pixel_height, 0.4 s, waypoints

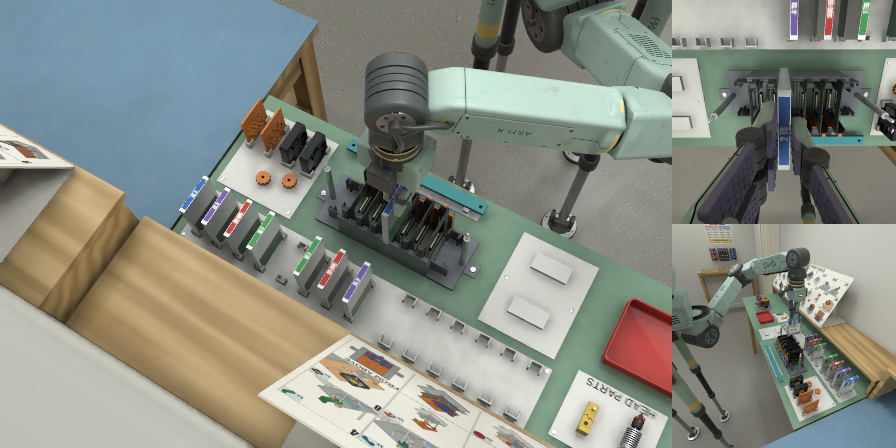R 4 919 430, -1 100 -1, -85 0 52, 9. Base. Camera 1146, -8 92 39, 100 9 0

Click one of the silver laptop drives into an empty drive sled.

R435194210501500499491 B500500500
